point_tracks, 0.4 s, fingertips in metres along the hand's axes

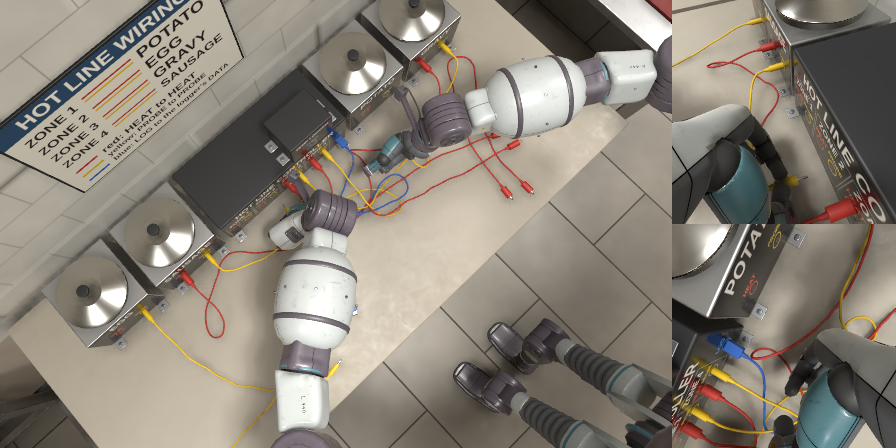R 72 -119 1210, -74 56 37, 30 -22 93, 14, tips 24 34 133, 26 83 135, 9 54 93. L -102 -21 1240, 1 -31 95, 68 -69 -24, 0, tips 24 -45 133, 27 -69 136, 9 -56 78. Base. Camera 1260, -2 -17 -98
0: (407.6, 139.0, 1.166)
1: (364.7, 172.4, 1.194)
2: (368.2, 170.5, 1.226)
3 thumb: (0.024, 0.034, 0.133)
4 index: (0.026, 0.083, 0.135)
5 middle: (0.009, 0.054, 0.093)
10: (286.4, 230.8, 1.126)
11: (294.4, 211.3, 1.237)
12: (288.8, 217.2, 1.242)
13 thumb: (0.024, -0.045, 0.133)
14 index: (0.027, -0.069, 0.136)
15 middle: (0.009, -0.056, 0.078)
base: (0.000, 0.000, 0.000)

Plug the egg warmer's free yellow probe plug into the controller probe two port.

0: (407.6, 139.0, 1.166)
1: (364.7, 172.4, 1.195)
2: (368.2, 170.5, 1.226)
5 middle: (0.009, 0.054, 0.092)
10: (285.5, 229.8, 1.128)
11: (293.2, 210.1, 1.239)
12: (287.5, 216.0, 1.244)
13 thumb: (0.025, -0.053, 0.129)
14 index: (0.029, -0.060, 0.131)
15 middle: (0.009, -0.056, 0.077)
